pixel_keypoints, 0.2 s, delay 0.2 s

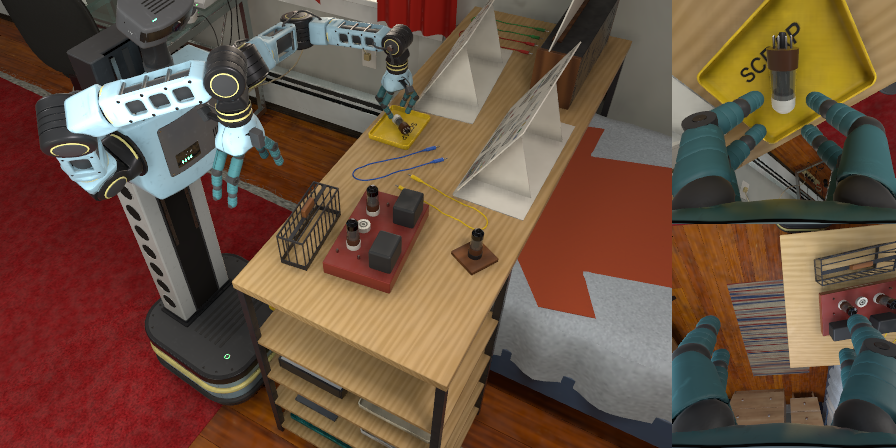R -161 -89 1156, 6 68 73, 58 -62 53, 112, tips 19 -66 131, 19 66 131, -19 66 131, -19 -66 131. L 177 -336 1822, 7 68 73, -93 30 -20, 37, tips 18 27 131, 19 -26 131, -19 -26 131, -19 26 131. Base. Camera 1969, -6 -68 -73

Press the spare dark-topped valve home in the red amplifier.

R401350500i500500500m500500500 L561247444551311444569298450t500500500i500498500m500498500r500502500 B500500500
